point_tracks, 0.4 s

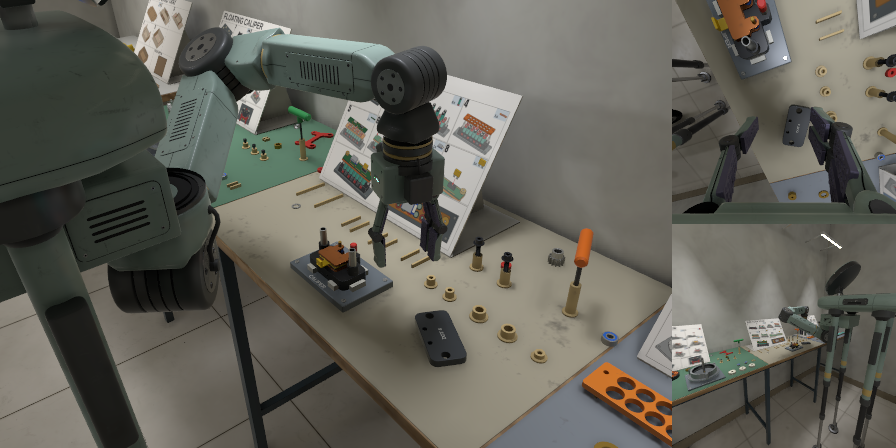R 99 36 783, 5 85 52, 95 -19 23, 65. Base. Camera 572, -5 -85 -52
0: (406.0, 172.9, 0.720)
1: (376.7, 254.4, 0.773)
2: (431.5, 242.3, 0.793)
base: (0.000, 0.000, 0.000)

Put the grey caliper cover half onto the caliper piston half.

0: (443.0, 218.0, 0.703)
1: (409.4, 295.7, 0.761)
2: (468.2, 287.8, 0.768)
